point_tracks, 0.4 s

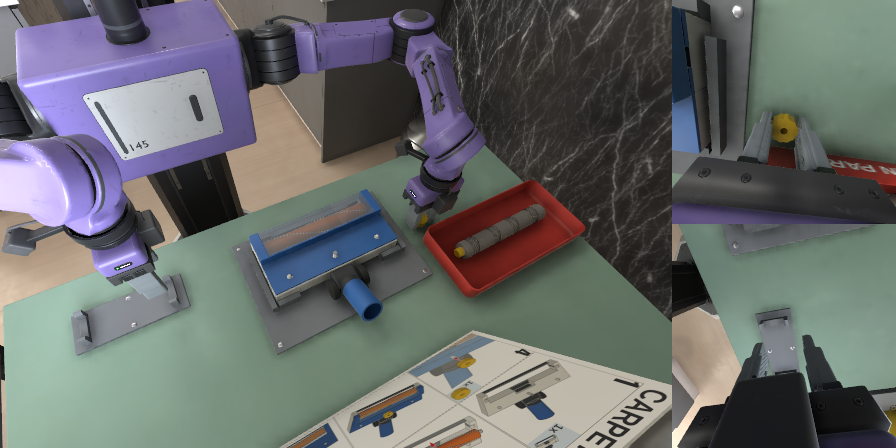R -272 72 510, -5 56 83, 48 74 -47, 47. L 173 -11 721, -5 56 83, 88 -37 30, 31. Base. Camera 599, 5 -56 -83
0: (109.5, 227.6, 0.410)
1: (143.8, 254.5, 0.525)
2: (154.5, 291.4, 0.494)
10: (435.8, 179.1, 0.622)
11: (428.7, 213.0, 0.729)
12: (408.9, 222.0, 0.714)
base: (0.000, 0.000, 0.000)

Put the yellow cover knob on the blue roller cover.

10: (442.3, 163.3, 0.587)
11: (431.0, 201.5, 0.693)
12: (415.9, 210.4, 0.679)
